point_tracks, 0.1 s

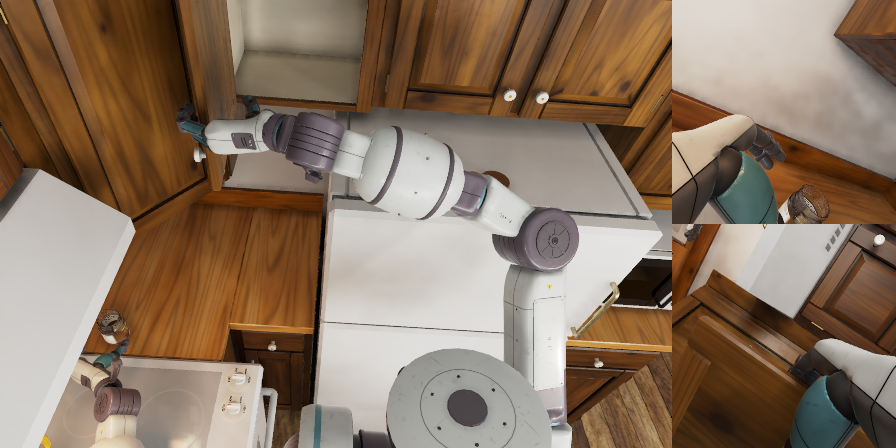R -223 -221 871, -38 -64 67, -92 33 -21, 90, tips 22 3 153, 29 113 155, 5 113 154. L -673 349 1291, -10 -35 93, 99 -1 10, 103, tips 21 4 153, 30 -120 155, 6 -119 154. Camera 1387, 7 -68 -73
0: (234.0, 141.0, 0.790)
1: (247.1, 101.4, 0.882)
2: (191.6, 116.9, 0.859)
3: (0.022, 0.003, 0.153)
4: (0.029, 0.113, 0.155)
5: (0.005, 0.113, 0.154)
10: (83.3, 371.8, 1.179)
11: (123.2, 343.5, 1.297)
12: (78.5, 345.1, 1.285)
13: (0.021, 0.004, 0.153)
14: (0.030, -0.120, 0.155)
15: (0.006, -0.119, 0.154)

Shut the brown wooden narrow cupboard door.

0: (252.1, 140.2, 0.789)
1: (266.3, 102.3, 0.884)
2: (211.1, 116.6, 0.863)
3: (0.022, 0.002, 0.153)
5: (0.005, 0.114, 0.154)
10: (83.3, 371.9, 1.179)
11: (123.2, 343.6, 1.297)
12: (78.5, 345.1, 1.284)
13: (0.022, 0.003, 0.153)
15: (0.006, -0.120, 0.154)
